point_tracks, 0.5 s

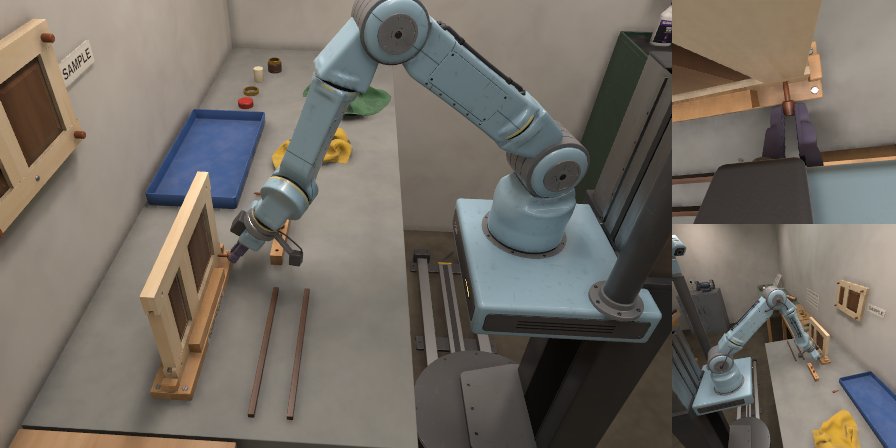R -196 60 1023, -60 60 53, 5 -63 77, 11. Base. Camera 745, 2 -77 -63
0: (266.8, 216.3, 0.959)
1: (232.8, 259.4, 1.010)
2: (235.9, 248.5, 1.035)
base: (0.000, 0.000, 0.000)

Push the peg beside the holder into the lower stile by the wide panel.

0: (252.8, 215.4, 0.960)
1: (219.7, 256.3, 1.015)
2: (221.9, 249.3, 1.031)
